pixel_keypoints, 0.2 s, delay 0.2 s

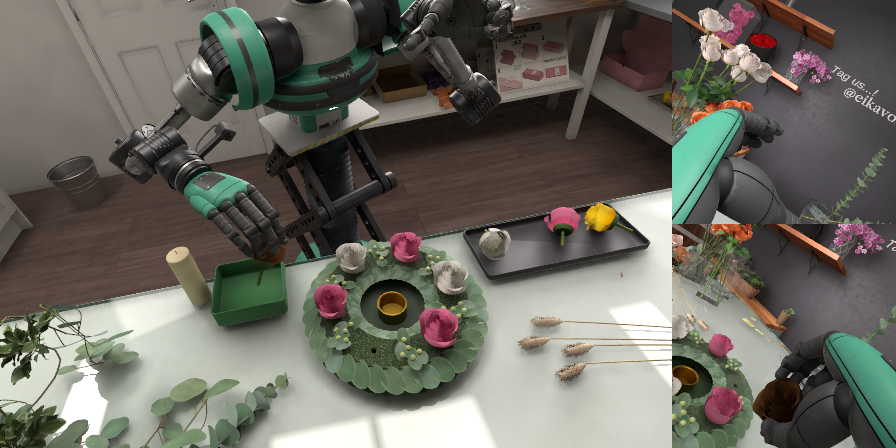R -101 24 596, 53 80 27, 56 -9 -82, 42, tips 15 20 124, 22 75 125, 3 78 126, -13 68 121, -28 71 110. L 153 -260 528, -40 71 -58, -78 8 63, 96, tips 15 12 123, 21 -106 124, 4 -106 125, -13 -107 122, -28 -104 102. Camera 1428, -13 -74 -66

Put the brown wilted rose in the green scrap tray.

R371422581403524551421516590t503535488i498480495m502481495r500499500l500500500 L632157500575230500658179500
